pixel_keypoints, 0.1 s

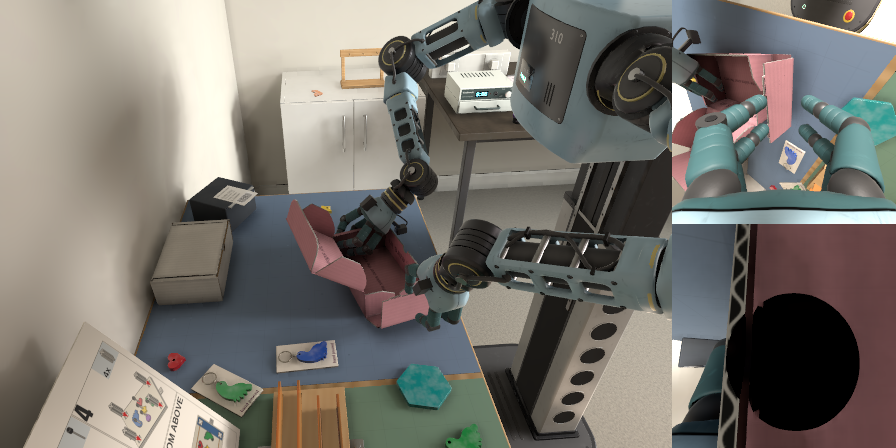R 19 47 1053, -72 66 20, 30 56 -77, 4, tips 18 -10 130, 19 10 128, -19 11 127, -19 -10 129. L 152 128 799, -12 41 90, 29 89 -36, 34, tips 19 25 131, 19 -25 131, -19 -25 131, -19 25 131. Base. Camera 690, -2 -81 -59

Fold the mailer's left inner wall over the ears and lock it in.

R548485510507532503509539508t501511495i500494497m500492496r500508497 L621660494593680511585633495t500500500i500500500r500500501 B500500500
